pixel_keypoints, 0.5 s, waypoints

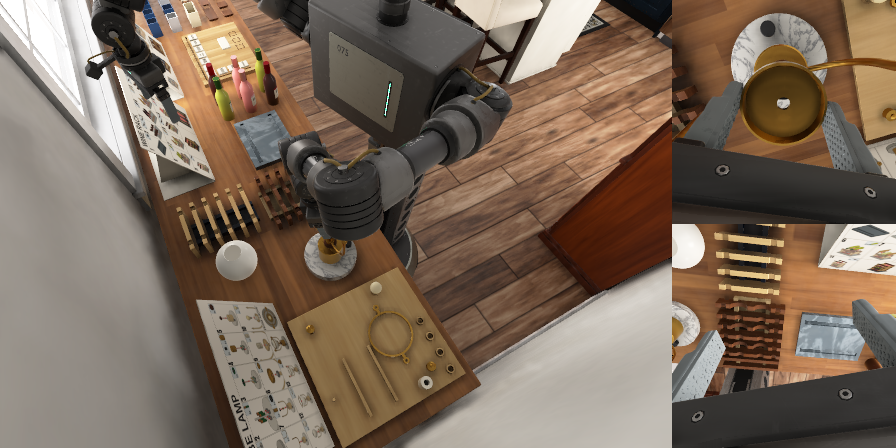R -429 -290 865, 0 49 87, -72 -60 34, 110. L -25 -3 979, 20 49 85, -5 87 -49, 68. Base. Camera 1079, 0 -49 -87

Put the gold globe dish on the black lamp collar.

R301257500 L482464505491518508493481502 B500500500
